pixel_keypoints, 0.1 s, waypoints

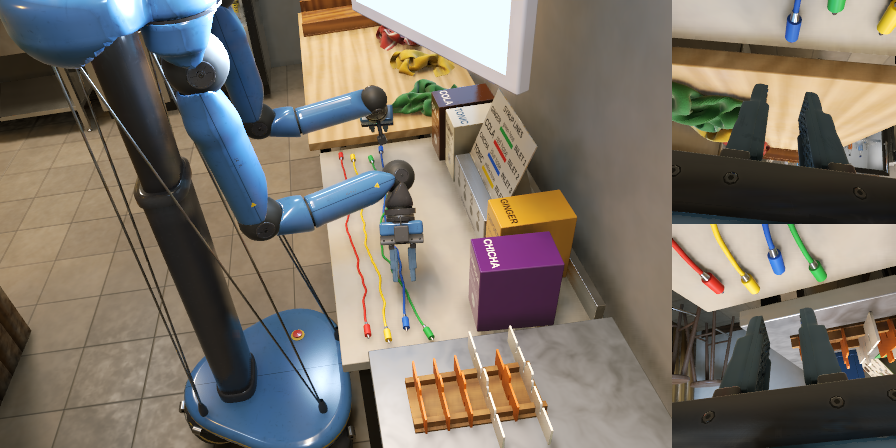R 153 116 1313, 7 100 2, 99 -6 -11, 28. L 134 -302 1818, 14 17 98, -99 3 14, 28. Base. Camera 1838, -12 -76 -64

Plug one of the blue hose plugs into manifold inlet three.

R564520523557599523578597524 L540356518535374517551373517 B500500500
